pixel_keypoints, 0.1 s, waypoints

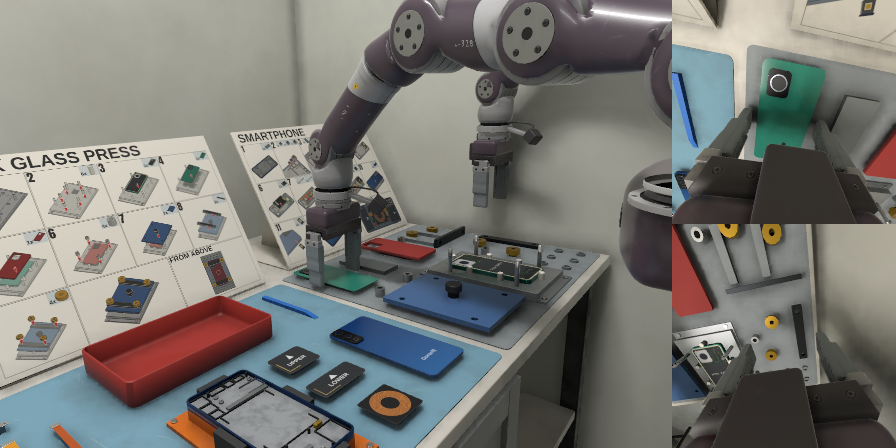R 330 -57 1027, 3 97 26, 66 -22 72, 88. L -1 85 875, 3 96 26, 66 -22 72, 88. Base. Camera 322, -4 -97 -25

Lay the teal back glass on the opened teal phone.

R655375500641466501663453500 L496472500513558492481579507 B500500500
